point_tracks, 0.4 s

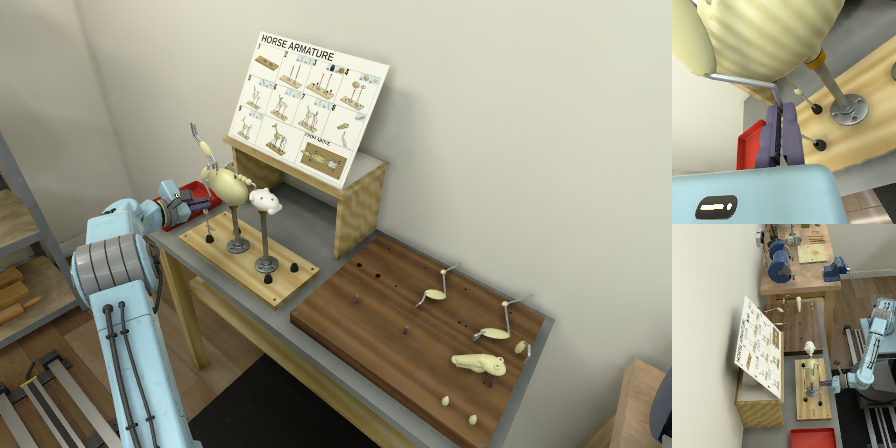R -338 -51 992, 66 -23 72, 54 81 -23, 4. Base. Camera 714, 6 -79 -61
0: (157.6, 213.1, 0.906)
1: (201.5, 199.3, 0.995)
2: (205.8, 206.7, 0.989)
base: (0.000, 0.000, 0.000)

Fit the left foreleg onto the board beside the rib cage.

0: (156.3, 214.6, 0.912)
1: (201.7, 202.3, 0.998)
2: (204.9, 208.6, 0.992)
